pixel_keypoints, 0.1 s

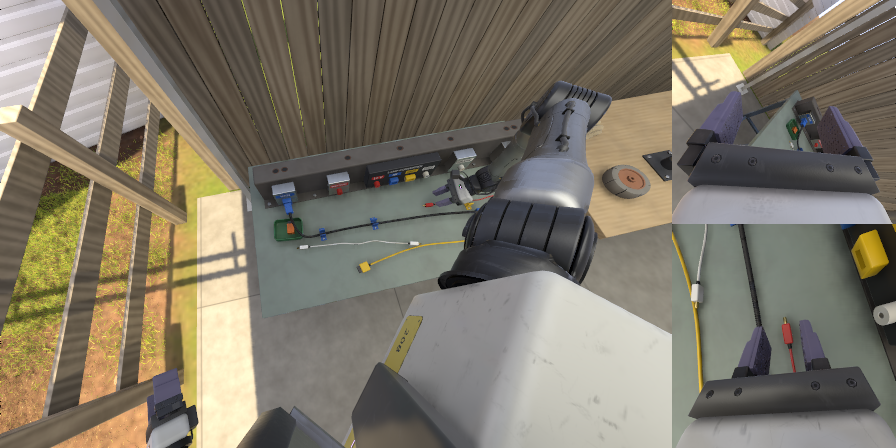R 399 -100 870, -72 31 61, -9 -93 36, 38. L -361 344 466, -52 -68 52, 50 -74 -46, 94. Base. Head -57 69. Camera 839, 0 -36 -93

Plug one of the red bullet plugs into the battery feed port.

R631443519600472516596453516 L335848500 B500500500 E501500
